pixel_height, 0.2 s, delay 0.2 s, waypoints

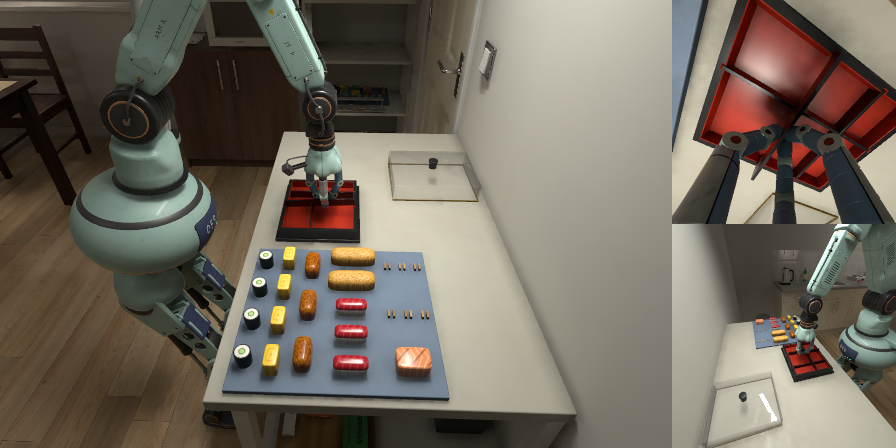R -27 588 846, 3 100 0, 1 0 100, 2, tips 0 -11 147, 6 5 146, -6 5 146. Base. Camera 641, 0 62 79, 100 0 0

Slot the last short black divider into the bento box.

R324200049500500500498t500508496i493495496m507495495 B500500500
